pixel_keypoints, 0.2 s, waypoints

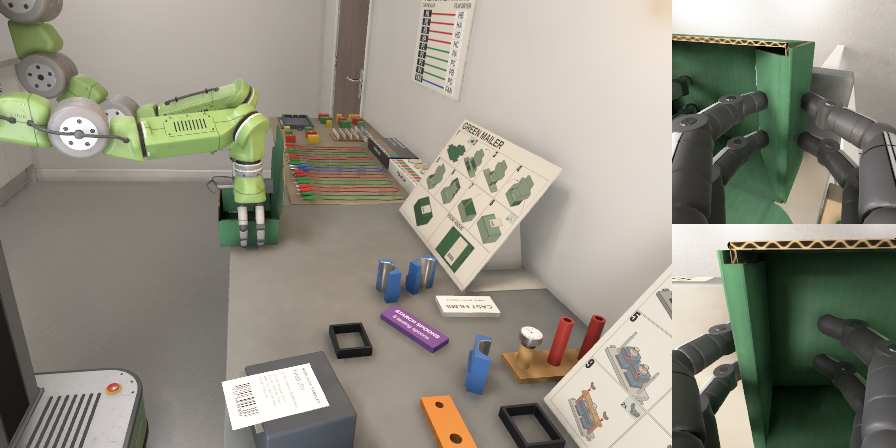R -196 24 1086, -4 90 43, -22 -43 88, 51, tips 18 -33 147, 18 34 147, -18 33 146, -18 -33 147. L -241 -74 1228, 2 100 9, -22 -8 97, 24, tips 19 19 146, 18 -20 146, -18 -20 146, -18 20 145. Base. Camera 1353, 7 -91 -41

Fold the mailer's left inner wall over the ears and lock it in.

R412448506415533498413508510t500500500i500515502m500500500r500500500 L406395484408461496408465506t500494499i500507499m500507498r500492498 B500500500
